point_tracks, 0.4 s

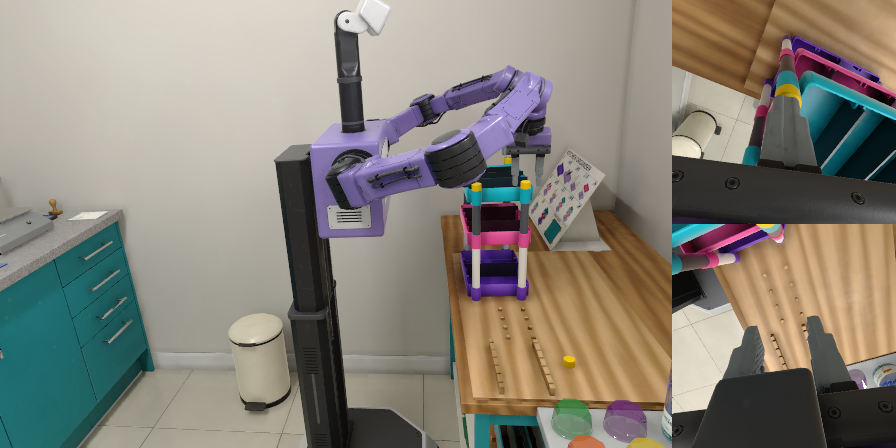R 458 -107 1209, 14 87 46, 95 2 -32, 41. L 530 -227 1558, 9 94 34, 8 33 -94, 0. Base. Camera 1550, -9 -94 -33
0: (527.7, 130.4, 1.154)
1: (512.3, 178.4, 1.219)
2: (539.4, 178.2, 1.200)
10: (507.3, 110.6, 1.518)
11: (507.5, 150.5, 1.549)
12: (504.9, 149.2, 1.568)
base: (0.000, 0.000, 0.000)

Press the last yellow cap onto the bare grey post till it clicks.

0: (554.8, 141.4, 1.051)
1: (536.4, 195.0, 1.108)
2: (566.7, 195.2, 1.088)
10: (507.5, 114.2, 1.520)
11: (507.9, 153.9, 1.550)
12: (505.3, 152.7, 1.569)
